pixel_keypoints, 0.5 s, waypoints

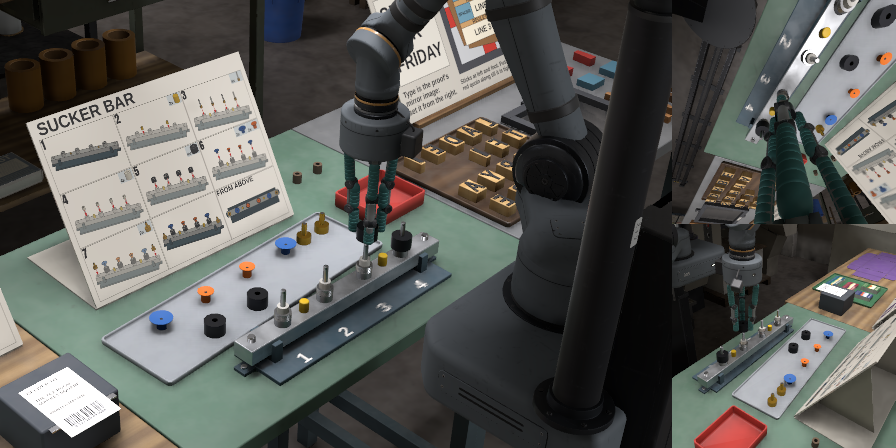R 49 4 1713, -4 85 53, -84 25 -47, 32. Camera 1046, 5 -85 -53

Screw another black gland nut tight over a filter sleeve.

R534415506541511504518522507
